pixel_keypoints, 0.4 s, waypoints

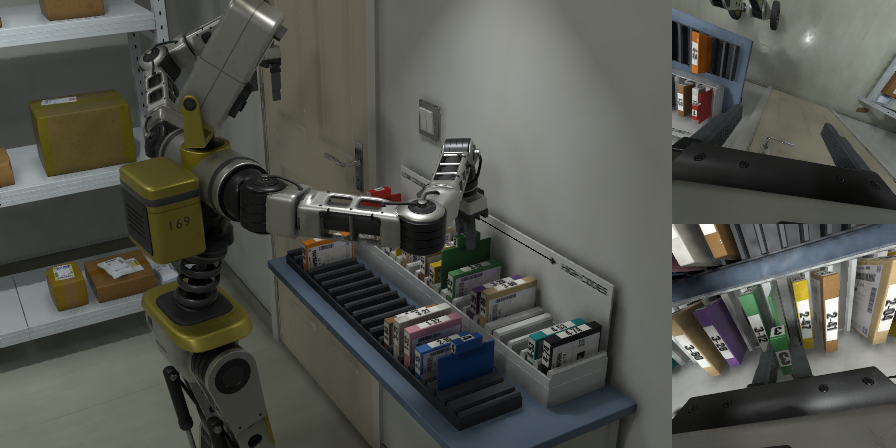R 283 37 1734, 16 87 47, -45 -36 82, 17. L -185 -346 2085, 3 91 41, -56 -33 76, 110. Base. Camera 941, -3 -91 -41

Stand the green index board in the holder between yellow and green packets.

R623469506631543510626538502 L425232500 B500500500
